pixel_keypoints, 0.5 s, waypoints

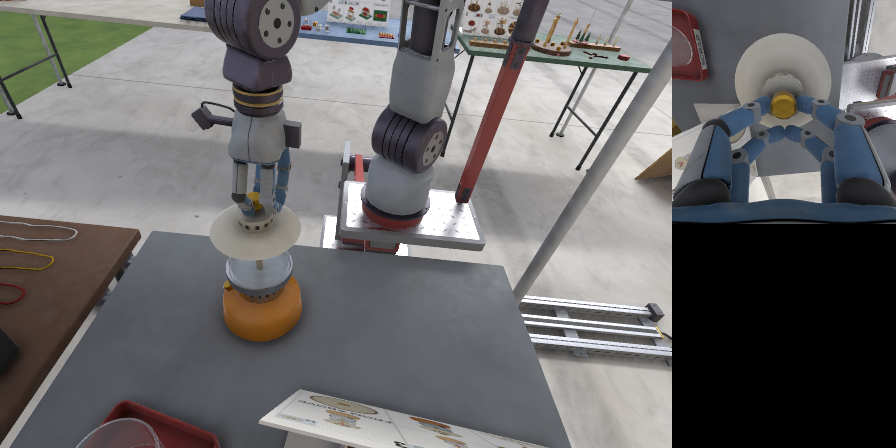R -107 -34 554, -8 75 66, 17 -64 75, 23, tips 19 -20 146, 18 20 146, -18 7 142, -18 -6 142. Base. Camera 623, 8 -75 -66

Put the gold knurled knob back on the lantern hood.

R421348524438468527415444515t500493500i500507500m500511502r500489502 B500500500
